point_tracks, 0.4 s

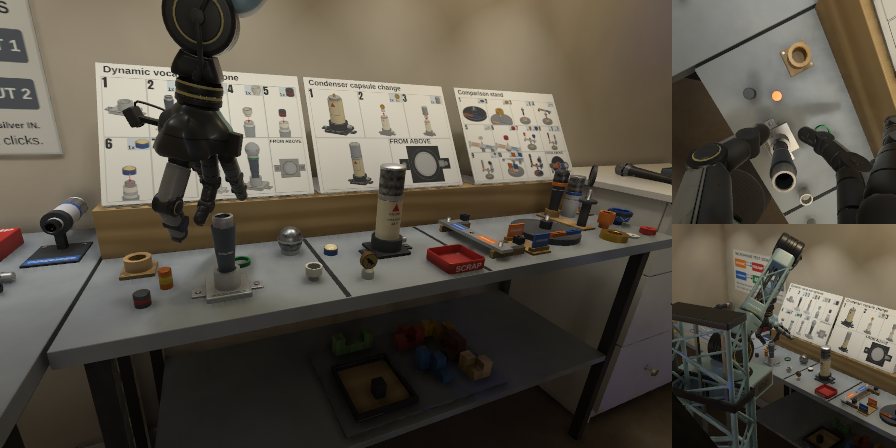R -228 -7 526, -24 88 40, 14 -38 91, 36, tips 0 -31 176, 30 123 159, 0 29 178, -30 124 158. Camera 293, 3 -94 -33
0: (195.0, 143.7, 0.477)
1: (179.7, 225.4, 0.500)
2: (199.1, 212.3, 0.551)
3: (0.000, -0.031, 0.176)
4: (0.030, 0.123, 0.159)
5: (0.000, 0.029, 0.178)
6: (-0.030, 0.124, 0.158)

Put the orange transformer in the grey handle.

0: (181.9, 169.5, 0.498)
1: (171.8, 249.4, 0.513)
2: (181.8, 234.5, 0.564)
3: (0.000, -0.030, 0.176)
4: (0.030, 0.125, 0.158)
6: (-0.030, 0.125, 0.157)
